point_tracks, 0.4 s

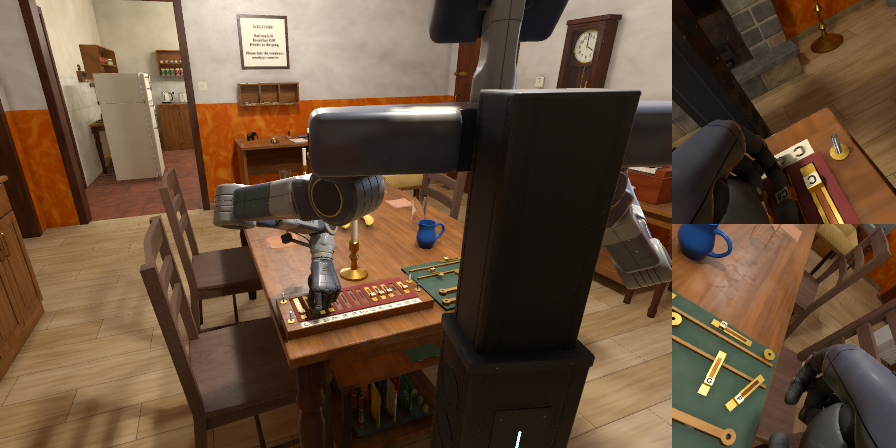R 670 9 1168, 2 93 36, -23 -35 91, 14, tips 17 27 107, 17 67 108, 6 44 74, -10 40 66, -21 40 59. L -61 233 1005, -21 95 23, -31 -29 91, 2, tips 18 -33 107, 19 -56 108, 7 -45 63, -10 -43 56, -22 -42 51. Base. Camera 1375, -1 -93 -36
0: (560.9, 188.4, 1.125)
1: (557.2, 228.0, 1.153)
2: (549.0, 224.1, 1.184)
3: (0.017, 0.027, 0.107)
4: (0.017, 0.067, 0.108)
5: (0.006, 0.044, 0.074)
6: (-0.010, 0.040, 0.066)
7: (-0.021, 0.040, 0.059)
10: (321.0, 269.2, 0.978)
11: (310.8, 309.1, 1.015)
12: (312.9, 313.2, 0.995)
13: (0.018, -0.033, 0.107)
14: (0.019, -0.056, 0.108)
15: (0.007, -0.045, 0.063)
16: (-0.010, -0.043, 0.056)
17: (-0.022, -0.042, 0.051)
base: (0.000, 0.000, 0.000)

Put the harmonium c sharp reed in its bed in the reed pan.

0: (560.8, 188.3, 1.125)
1: (557.1, 228.0, 1.153)
2: (549.0, 224.1, 1.183)
5: (0.007, 0.044, 0.074)
7: (-0.021, 0.040, 0.060)
10: (316.2, 269.9, 0.972)
11: (311.8, 309.4, 1.016)
12: (313.7, 313.4, 0.998)
13: (0.017, -0.040, 0.103)
14: (0.021, -0.046, 0.103)
17: (-0.021, -0.041, 0.051)
